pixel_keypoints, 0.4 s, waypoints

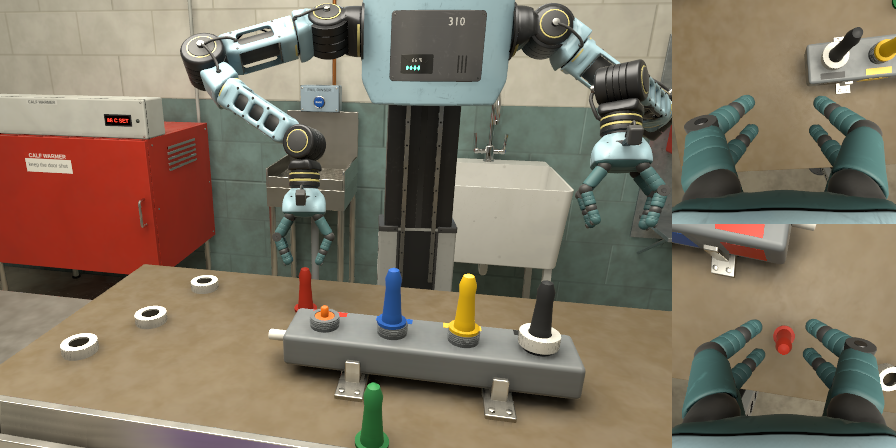R -62 65 976, -1 100 1, -100 -1 1, 44, tips 19 -30 131, 19 30 131, -19 30 131, -19 -31 131. L 446 -8 790, -7 99 -11, -95 -4 29, 60, tips 19 38 131, 19 -38 131, -19 -38 131, -19 38 131. Base. Camera 493, 0 -95 -32

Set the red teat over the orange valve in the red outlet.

R469490514484580515452580515t500500500i500500500m500501500r500499500 L781380500755490499808492501t500500500i500500500m500499500r500501500 B500500500
